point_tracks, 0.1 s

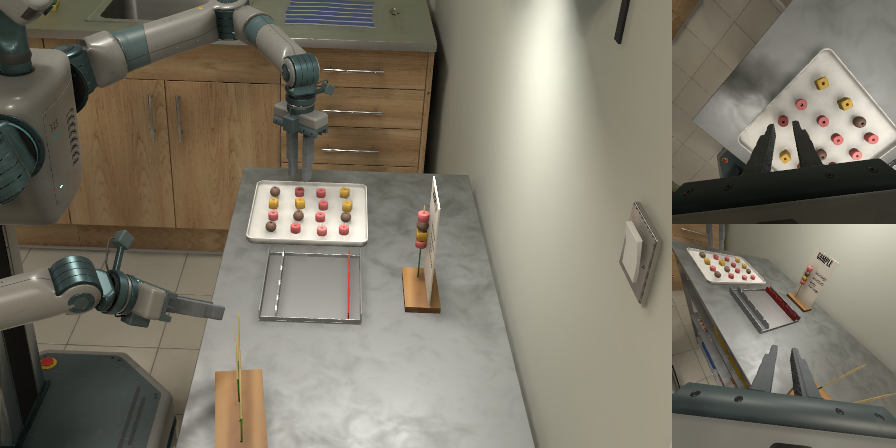R -215 147 1454, 69 21 69, 68 15 -72, 24. L -86 -122 2023, -3 86 52, 79 34 -52, 32. Base. Camera 1005, 3 -86 -51
0: (151.0, 298.3, 1.371)
1: (202.5, 306.0, 1.470)
2: (217.2, 311.8, 1.438)
10: (299.4, 126.1, 1.961)
11: (307.2, 175.5, 2.010)
12: (290.7, 168.8, 2.036)
base: (0.000, 0.000, 0.000)

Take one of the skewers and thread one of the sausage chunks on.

0: (136.4, 332.6, 1.349)
1: (199.6, 338.1, 1.432)
2: (207.7, 351.3, 1.396)
10: (299.2, 126.4, 1.961)
11: (307.1, 175.7, 2.010)
12: (290.6, 169.1, 2.036)
